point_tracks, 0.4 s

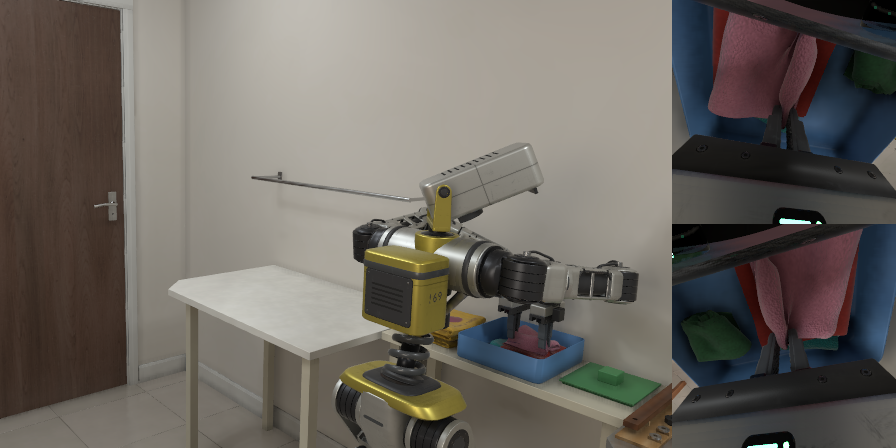R 596 342 1713, -3 99 16, 74 -8 66, 14. L 528 327 1788, -4 99 16, -74 8 -67, 9. Base. Camera 649, 4 -99 -16
0: (547.0, 301.8, 1.694)
1: (540.1, 343.6, 1.702)
2: (546.3, 341.1, 1.724)
10: (515.1, 293.7, 1.768)
11: (509.0, 333.5, 1.778)
12: (514.2, 331.5, 1.797)
base: (0.000, 0.000, 0.000)

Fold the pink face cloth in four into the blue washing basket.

0: (544.9, 303.2, 1.686)
1: (538.3, 345.0, 1.695)
2: (543.8, 342.7, 1.715)
10: (512.8, 294.7, 1.760)
11: (506.8, 334.6, 1.771)
12: (511.7, 332.8, 1.789)
